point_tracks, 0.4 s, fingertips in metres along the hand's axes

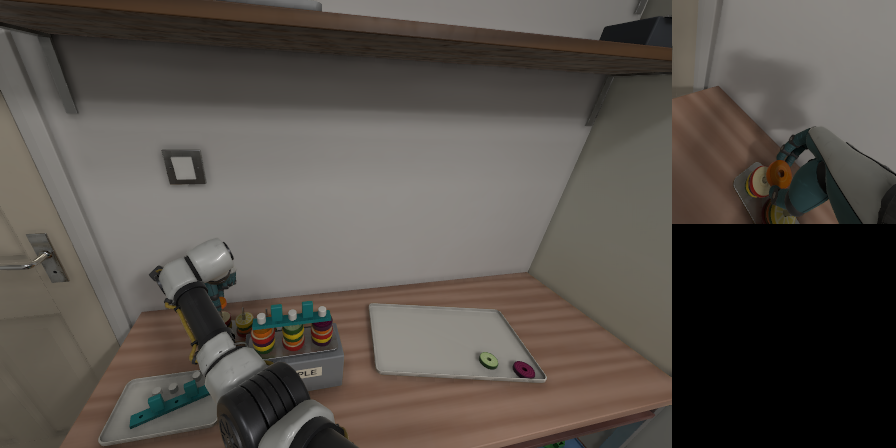R -315 205 706, -4 90 44, -38 -42 82, 33, tips 14 22 124, 24 70 126, 6 70 125, -10 43 56, -22 42 50. Base. Camera 622, 4 -89 -44
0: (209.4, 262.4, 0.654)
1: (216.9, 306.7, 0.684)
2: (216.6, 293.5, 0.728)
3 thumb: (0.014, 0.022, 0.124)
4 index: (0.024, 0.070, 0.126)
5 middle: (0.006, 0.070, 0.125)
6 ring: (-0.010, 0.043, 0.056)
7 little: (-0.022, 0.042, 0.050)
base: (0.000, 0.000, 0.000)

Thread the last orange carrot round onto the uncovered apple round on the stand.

0: (210.5, 267.8, 0.661)
1: (217.9, 309.5, 0.697)
2: (217.6, 299.8, 0.729)
3 thumb: (0.015, 0.033, 0.122)
4 index: (0.023, 0.065, 0.124)
5 middle: (0.006, 0.065, 0.124)
7 little: (-0.022, 0.041, 0.051)
